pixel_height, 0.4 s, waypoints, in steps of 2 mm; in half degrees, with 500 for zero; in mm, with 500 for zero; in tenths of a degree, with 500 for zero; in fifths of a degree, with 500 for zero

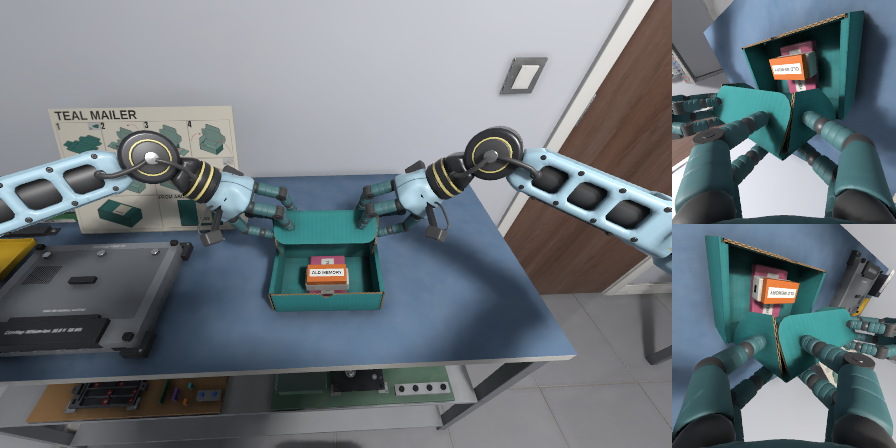R 65 354 368, -67 72 16, -74 -63 -25, 33, tips 19 -26 130, 19 24 130, -19 21 130, -19 -19 129. L -102 355 364, 67 72 19, -74 63 22, 34, tips 19 27 130, 19 -24 130, -19 -23 130, -19 22 130. Base. Head 0 45. Camera 1378, 0 71 71, 100 0 0

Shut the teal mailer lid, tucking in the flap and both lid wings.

R371242499539493496499t500499500i500501500m500501500r500500500 L280244498538507506485t500496499i500506499m500502499r500499500 B500500500 E499500
